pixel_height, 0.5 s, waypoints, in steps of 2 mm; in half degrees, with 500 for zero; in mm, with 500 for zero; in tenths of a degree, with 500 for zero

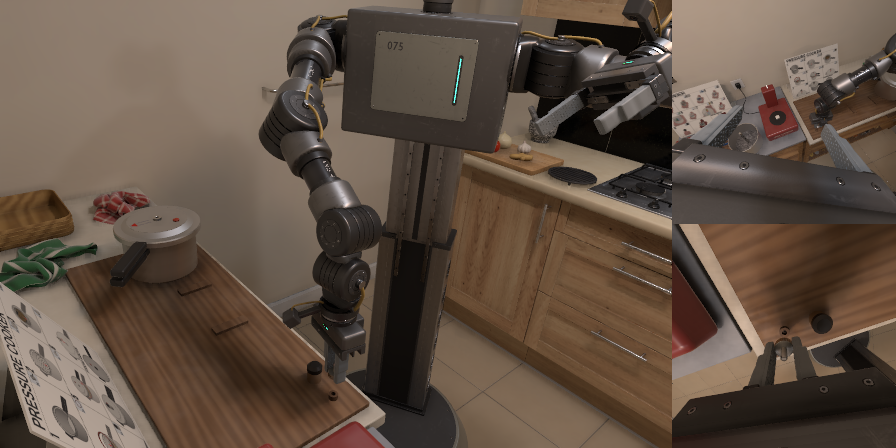R 31 654 711, 0 100 -1, -50 1 86, 23. L 318 163 650, -79 51 -33, -20 30 93, 110. Base. Camera 1584, 2 45 89, 100 -5 0

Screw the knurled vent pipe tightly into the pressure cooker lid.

R270307484501439500477 L572123711
